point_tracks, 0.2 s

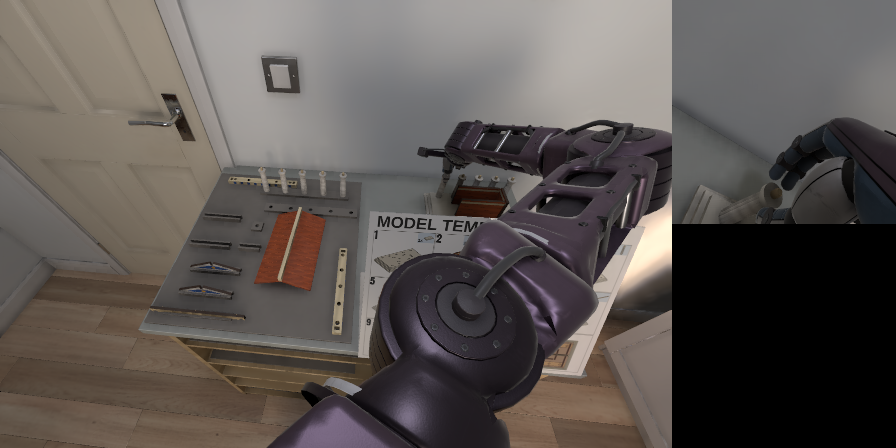R 289 -130 764, 8 60 80, 35 -77 54, 23, tips 13 22 105, 20 57 105, 5 57 105, -8 34 56, -18 32 50. Base. Head -56 50. Camera 615, 0 -64 -77
0: (457.4, 134.3, 0.668)
1: (444.7, 178.6, 0.752)
2: (447.1, 167.5, 0.775)
3: (0.013, 0.022, 0.105)
4: (0.020, 0.057, 0.105)
5: (0.005, 0.057, 0.105)
6: (-0.008, 0.034, 0.056)
7: (-0.018, 0.032, 0.050)
base: (0.000, 0.000, 0.000)
head: (-0.981, 0.877)

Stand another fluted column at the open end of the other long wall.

0: (455.5, 125.8, 0.649)
1: (443.0, 172.1, 0.733)
2: (445.3, 160.4, 0.757)
3: (0.013, 0.021, 0.105)
4: (0.020, 0.058, 0.105)
5: (0.005, 0.058, 0.105)
head: (-0.978, 0.876)
